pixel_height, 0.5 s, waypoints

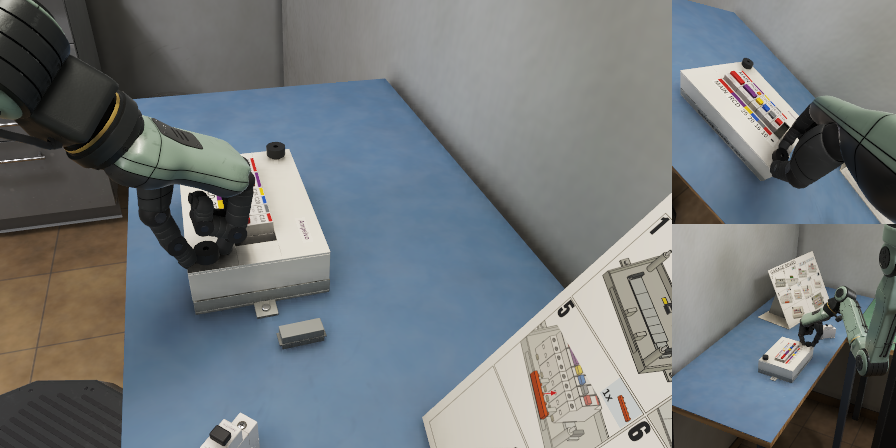R -123 370 437, 1 100 -1, 86 0 50, 10, tips 20 36 148, 21 75 150, 9 54 76, -14 52 67. Base. Camera 451, 2 61 79, 100 -3 0

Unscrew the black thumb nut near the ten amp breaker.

R205245081501482500490t500509498i501491498m500499501r500500500
